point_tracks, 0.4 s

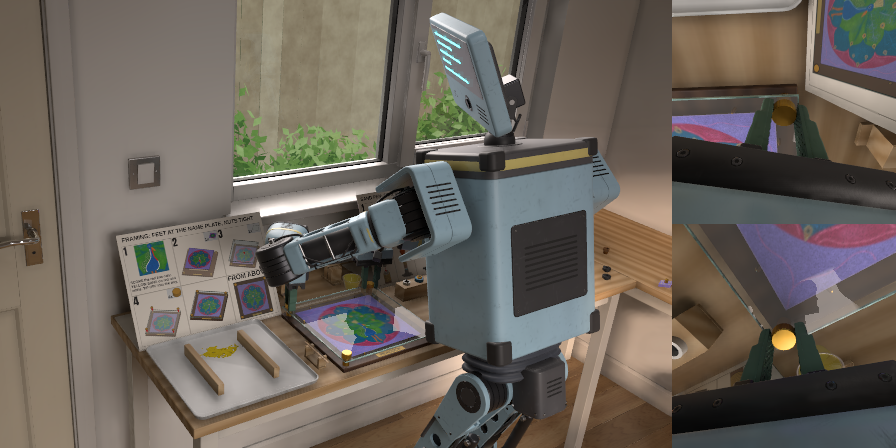R 103 181 2205, -8 92 39, -95 5 -30, 25. L -130 226 2052, -8 92 38, -32 -39 86, 25. Base. Camera 1051, 8 -92 -38
0: (372.6, 246.9, 2.158)
1: (375.7, 282.1, 2.211)
2: (361.9, 283.2, 2.198)
10: (291.4, 264.8, 2.006)
11: (287.1, 299.1, 2.071)
12: (291.3, 306.7, 2.032)
base: (0.000, 0.000, 0.000)

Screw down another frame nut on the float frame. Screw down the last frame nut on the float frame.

0: (373.3, 247.3, 2.158)
1: (372.2, 284.1, 2.200)
2: (366.7, 282.0, 2.210)
10: (291.0, 264.8, 2.006)
11: (290.9, 301.6, 2.059)
12: (286.7, 304.2, 2.044)
